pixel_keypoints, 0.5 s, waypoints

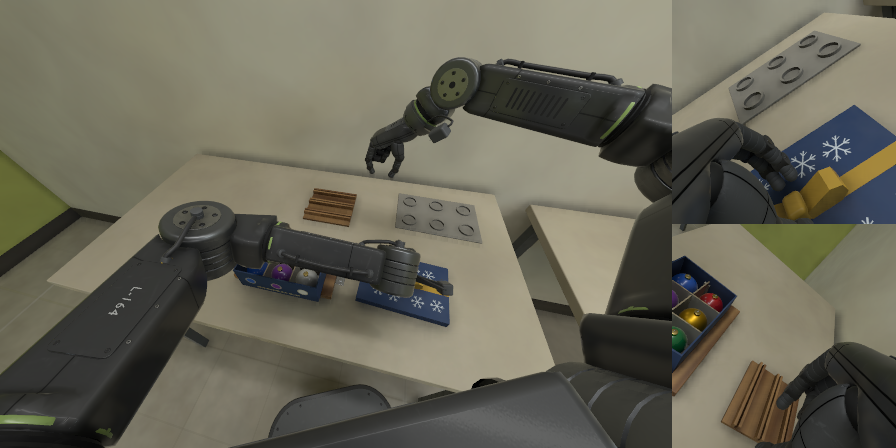R 102 -118 501, 3 67 74, -93 -26 27, 18, tips 13 18 105, 13 61 105, 5 36 62, -8 34 56, -18 33 50. L 168 125 527, 21 69 69, -29 72 -64, 30, tips 13 -18 105, 20 -60 105, 5 -61 105, -8 -34 56, -18 -33 50. Base. Camera 526, 0 -66 -75

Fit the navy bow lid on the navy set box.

R552339501555423499535417503t500499500i500500500m500500499r500500499l500500500 L567535523567590530569572510t500492500i500509500m500508500r500500500l499500500 B500500500
